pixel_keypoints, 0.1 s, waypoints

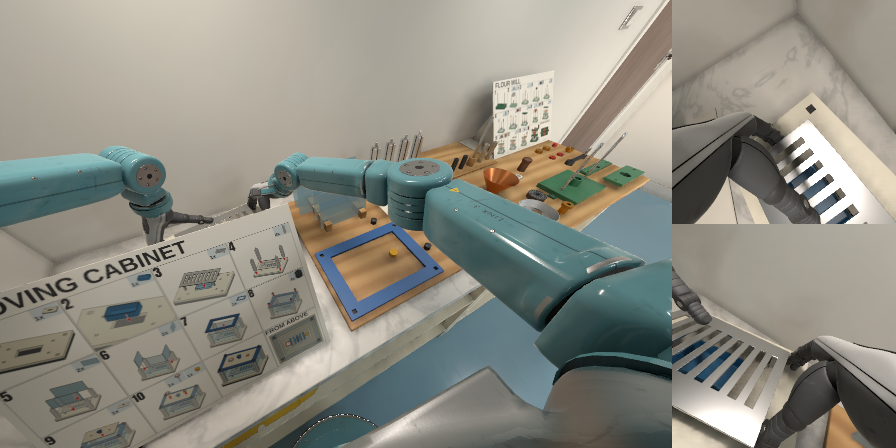R -227 -20 656, -30 81 51, -60 -58 56, 96, tips 14 -10 123, 19 105 124, 4 105 125. L -358 36 560, 33 29 90, 66 -75 0, 96, tips 15 12 123, 21 -93 127, 4 -106 125. Base. Head -22 46. Camera 506, 0 -70 -72

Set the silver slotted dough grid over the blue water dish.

R431429503434501503418469503t502497499i502502500m500502500 L296502483366498486337547487t500500500i500505501 B500500500 E501500
